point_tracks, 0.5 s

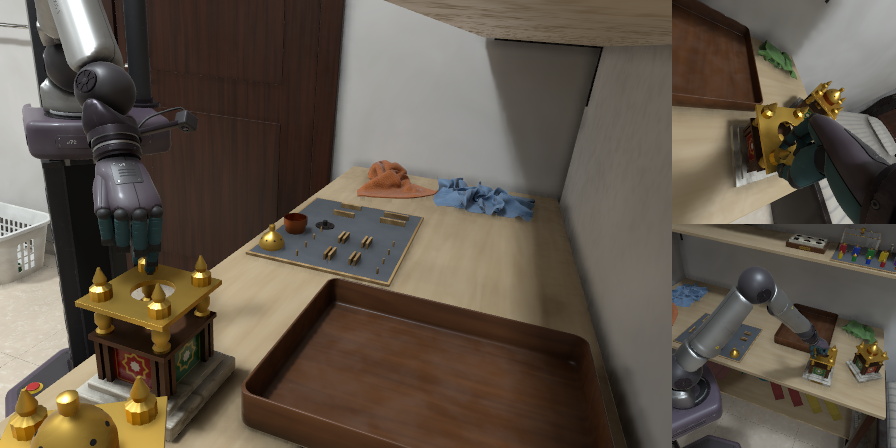R -257 48 650, -8 93 36, 54 35 -77, 6, tips 8 32 123, 16 63 126, 6 44 70, -10 40 63, -22 41 56. Camera 472, 8 -93 -37
0: (139.0, 172.9, 0.607)
1: (142.7, 254.8, 0.660)
2: (147.2, 262.6, 0.640)
3: (0.008, 0.032, 0.123)
4: (0.016, 0.063, 0.126)
5: (0.006, 0.044, 0.070)
6: (-0.010, 0.040, 0.063)
7: (-0.022, 0.041, 0.056)

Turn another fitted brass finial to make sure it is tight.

0: (140.8, 171.8, 0.608)
1: (143.7, 252.0, 0.666)
2: (149.8, 262.7, 0.638)
3: (0.017, 0.025, 0.124)
4: (0.015, 0.069, 0.126)
5: (0.006, 0.044, 0.069)
